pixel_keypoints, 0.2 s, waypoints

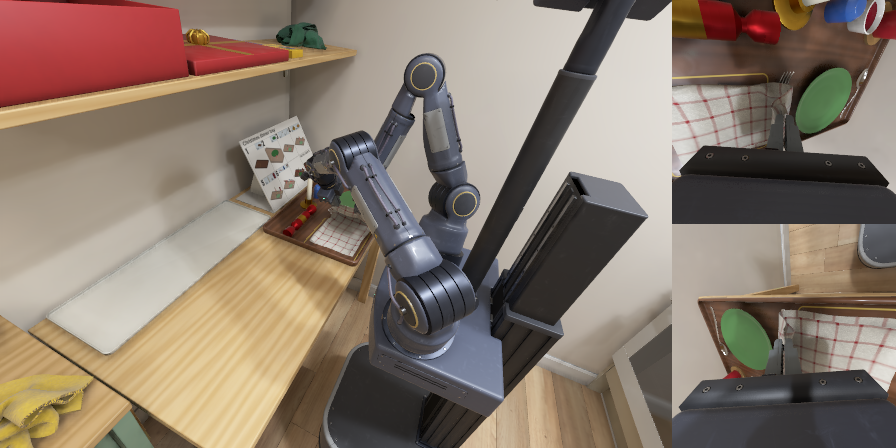R 108 -44 1124, 5 43 90, -40 83 -38, 3. L 4 -83 1158, 24 49 83, 41 -83 37, 2. Base. Camera 1472, 11 -80 -58

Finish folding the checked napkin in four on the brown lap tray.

R520483457519508457516519448 L481463457490492457486502449 B500500500
